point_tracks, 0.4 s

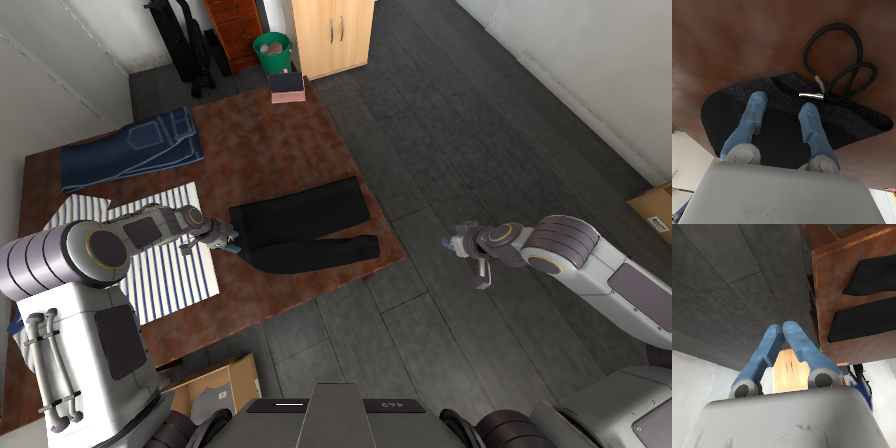R 291 43 572, -12 4 99, -94 31 -12, 0. L -316 55 696, 26 36 90, -31 -85 43, 37. Base. Head 0 69. Camera 1324, 0 -36 -93
0: (485.8, 242.0, 0.453)
1: (452.4, 238.6, 0.573)
2: (445.5, 241.1, 0.571)
10: (202.7, 227.5, 0.588)
11: (232.1, 232.7, 0.708)
12: (234.1, 248.9, 0.683)
base: (0.000, 0.000, 0.000)
head: (0.001, 1.200)

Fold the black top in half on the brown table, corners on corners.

0: (486.1, 242.0, 0.453)
1: (452.6, 238.6, 0.573)
2: (445.7, 241.1, 0.571)
10: (206.7, 231.1, 0.600)
11: (234.2, 235.6, 0.719)
12: (236.2, 249.8, 0.700)
head: (0.002, 1.200)
